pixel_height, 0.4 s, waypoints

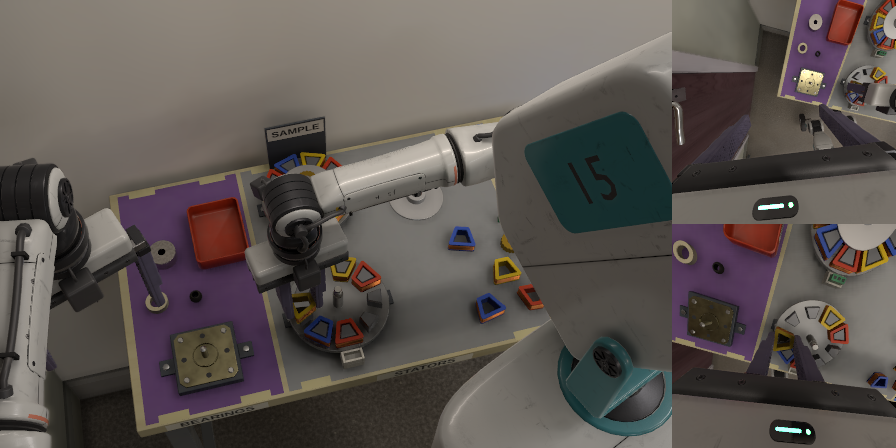R -60 1075 541, 0 100 0, 92 0 40, 34. L -278 856 404, 0 100 0, 82 0 57, 128. Camera 1140, -1 85 53, 100 1 0

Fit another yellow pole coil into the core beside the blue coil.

R302304060500500500493 L101324284500500500500
